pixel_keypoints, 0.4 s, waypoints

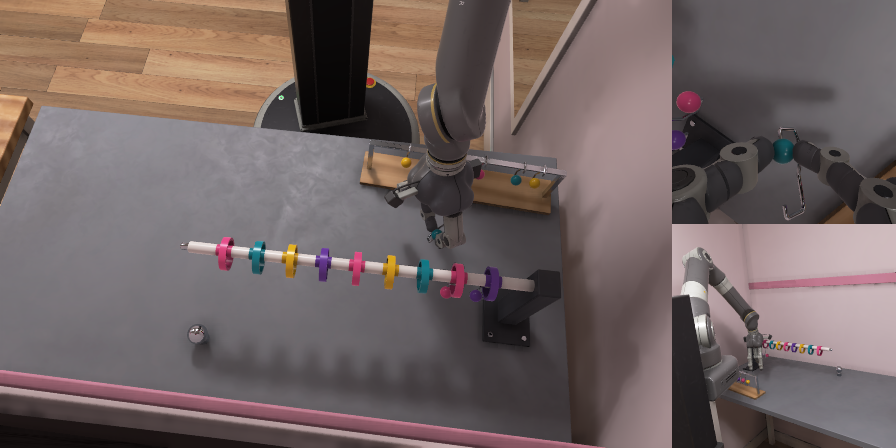R 184 11 914, 8 60 79, -35 -73 59, 14, tips 0 -20 176, 30 99 174, 0 17 178, -30 100 174. Base. Camera 1784, 0 -38 -92

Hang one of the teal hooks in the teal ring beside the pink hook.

R586428473600505467599492460t500511496i500496502m500485494r500494502 B501500500
